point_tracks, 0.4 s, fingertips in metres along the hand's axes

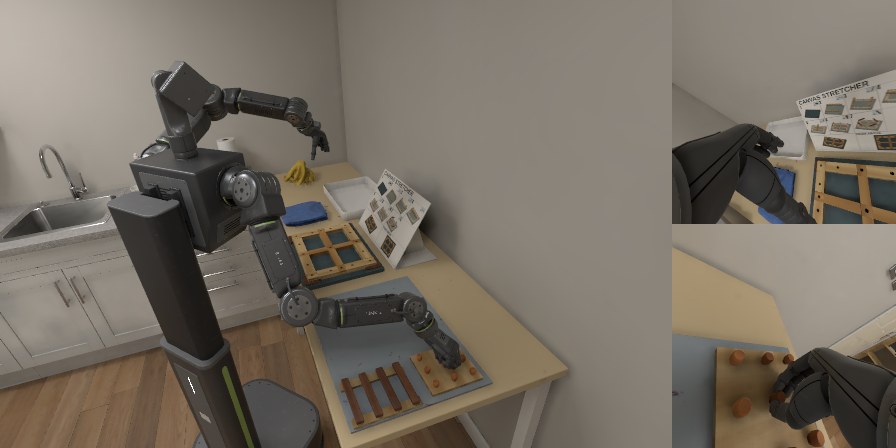R 301 380 973, 9 88 48, 87 17 -47, 10, tips 13 28 104, 20 50 105, 5 52 105, -8 34 54, -18 33 48. L -60 -267 1336, 8 87 48, -50 45 -74, 81, tips 13 10 103, 18 -89 104, 3 -90 105, -11 -90 102, -24 -88 86. Base. Camera 1682, -8 -87 -48
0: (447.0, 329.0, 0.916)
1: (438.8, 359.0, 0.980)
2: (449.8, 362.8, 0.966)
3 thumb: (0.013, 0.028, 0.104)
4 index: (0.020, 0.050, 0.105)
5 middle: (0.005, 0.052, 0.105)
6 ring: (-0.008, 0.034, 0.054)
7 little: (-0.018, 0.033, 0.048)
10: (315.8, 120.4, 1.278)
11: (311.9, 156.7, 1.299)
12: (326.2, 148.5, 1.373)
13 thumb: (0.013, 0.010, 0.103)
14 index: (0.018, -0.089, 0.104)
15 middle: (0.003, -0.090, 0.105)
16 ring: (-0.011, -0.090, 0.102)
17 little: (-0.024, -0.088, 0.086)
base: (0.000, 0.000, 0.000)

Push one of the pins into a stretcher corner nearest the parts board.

0: (446.9, 326.8, 0.913)
1: (440.2, 357.4, 0.975)
2: (447.6, 359.9, 0.966)
3 thumb: (0.013, 0.037, 0.101)
4 index: (0.019, 0.045, 0.103)
5 middle: (0.005, 0.047, 0.103)
6 ring: (-0.008, 0.034, 0.051)
7 little: (-0.017, 0.033, 0.045)
10: (315.8, 120.4, 1.278)
11: (311.9, 156.7, 1.299)
12: (326.1, 148.5, 1.373)
